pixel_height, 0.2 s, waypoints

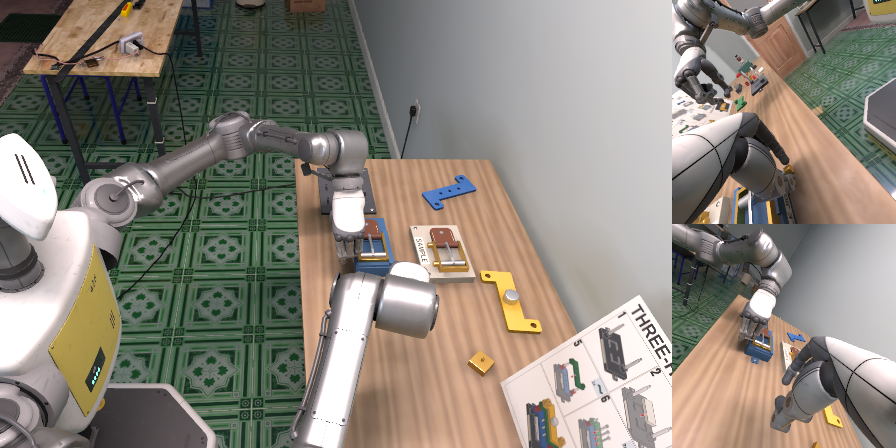R 158 734 568, 5 98 17, 25 -17 95, 8, tips 17 33 123, 18 68 124, 7 47 80, -11 43 71. L 72 824 772, 6 100 -2, -10 2 99, 6, tips 16 -34 134, 17 -67 135, 7 -46 73, -11 -45 66. Base. Camera 870, 5 69 72, 100 -7 0

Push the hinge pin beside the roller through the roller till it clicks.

R394305136500500500501t500501500i500500500m500500500r500501499 L337253047500500500499t500500500i499501500m500500503r500501505
